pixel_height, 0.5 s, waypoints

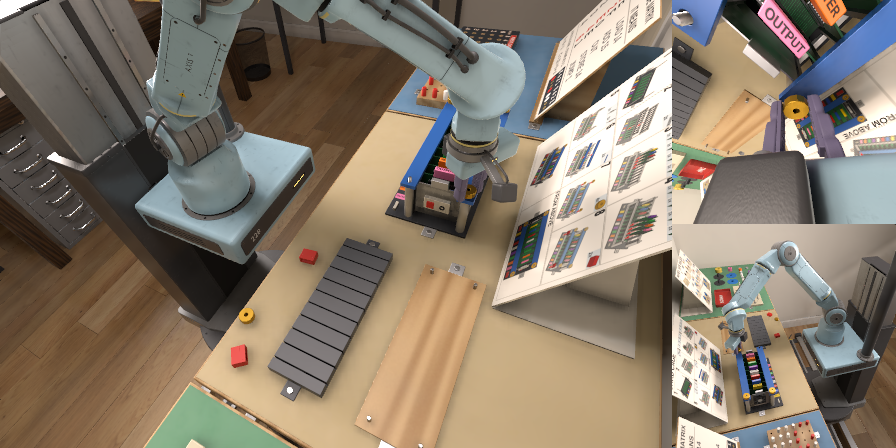R 155 455 436, 1 100 0, 89 0 46, 24. Base. Camera 567, -9 76 65, 99 11 0

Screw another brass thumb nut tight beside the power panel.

R460185112500625500476 B500500500
